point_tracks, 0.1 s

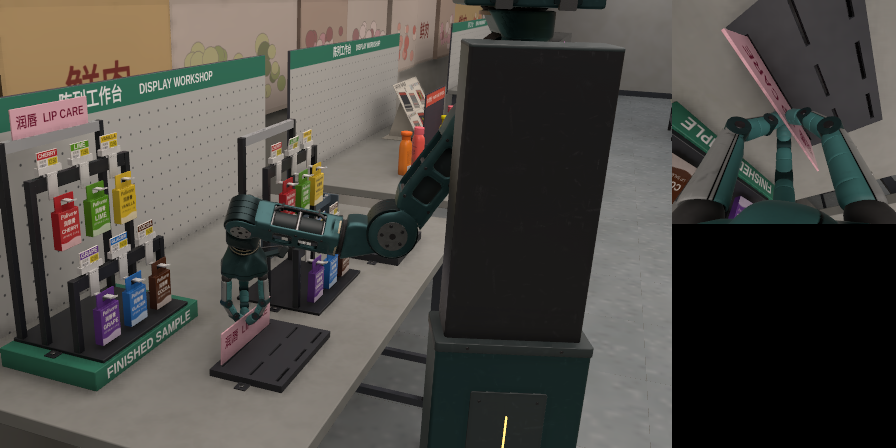R -182 184 1407, -3 95 32, 16 32 -94, 0, tips 0 -7 151, 9 5 153, -6 4 152. Base. Camera 700, 3 -95 -32
0: (243.1, 259.1, 1.369)
1: (243.6, 313.0, 1.417)
2: (244.0, 317.4, 1.398)
3: (0.000, -0.007, 0.151)
4: (0.009, 0.005, 0.153)
5: (-0.006, 0.004, 0.152)
base: (0.000, 0.000, 0.000)

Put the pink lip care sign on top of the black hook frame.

0: (245.0, 244.7, 1.366)
1: (246.1, 297.4, 1.421)
2: (246.6, 303.6, 1.395)
3: (0.000, 0.007, 0.144)
4: (-0.013, -0.007, 0.139)
5: (0.013, -0.007, 0.138)
